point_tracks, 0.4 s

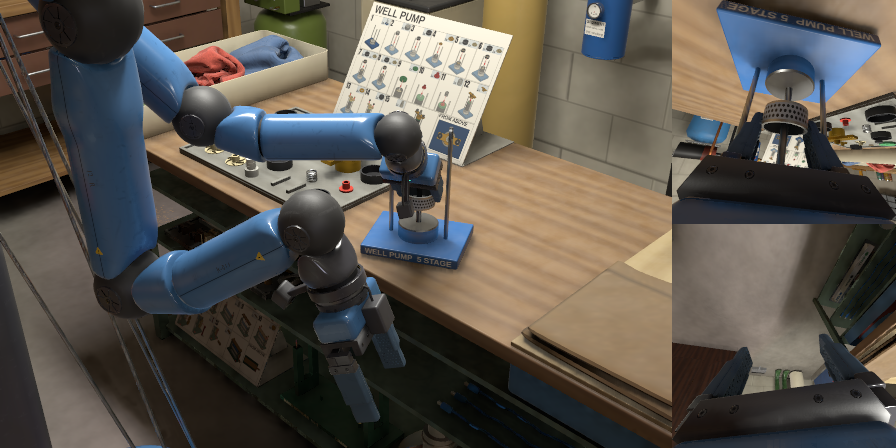R 52 193 1005, 36 87 34, 35 -46 81, 94. L 151 -61 1495, 24 33 91, -94 -16 31, 57. Base. Camera 794, -2 -87 -49
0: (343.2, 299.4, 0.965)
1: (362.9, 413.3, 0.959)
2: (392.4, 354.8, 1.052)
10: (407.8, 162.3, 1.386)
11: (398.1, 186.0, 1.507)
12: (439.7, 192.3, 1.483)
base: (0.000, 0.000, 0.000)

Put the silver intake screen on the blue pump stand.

0: (343.1, 299.4, 0.965)
1: (362.9, 413.3, 0.959)
2: (392.4, 354.8, 1.052)
10: (406.8, 182.0, 1.404)
11: (393.8, 203.6, 1.527)
12: (442.9, 211.1, 1.498)
